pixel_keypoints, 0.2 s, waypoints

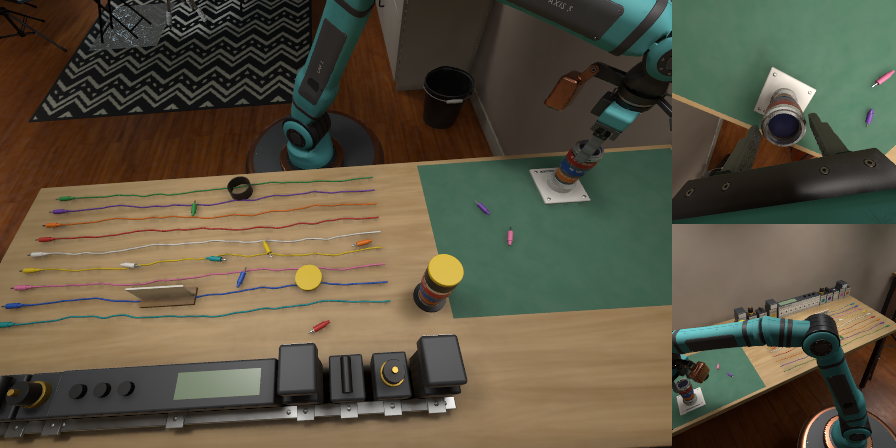R 558 -167 699, 5 52 85, -74 60 -32, 67. Base. Camera 1432, -5 -52 -85

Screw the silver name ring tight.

R793316501768382482735388520 B500500500
